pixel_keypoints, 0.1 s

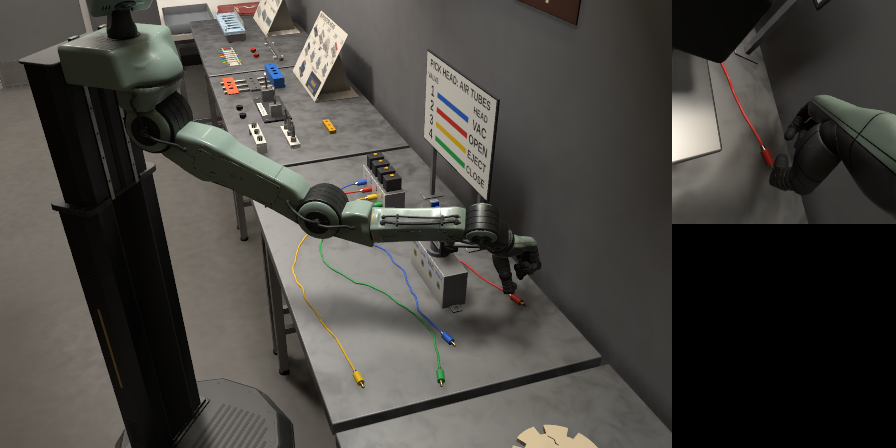R 429 143 1505, 32 88 36, 56 -48 67, 15, tips 22 32 129, 23 81 131, 8 52 89, -14 48 79. Base. Camera 1862, -4 -85 -53

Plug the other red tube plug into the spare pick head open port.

R668530505678600506682591503t500500500i500500500m500500500r500501500 B500500500
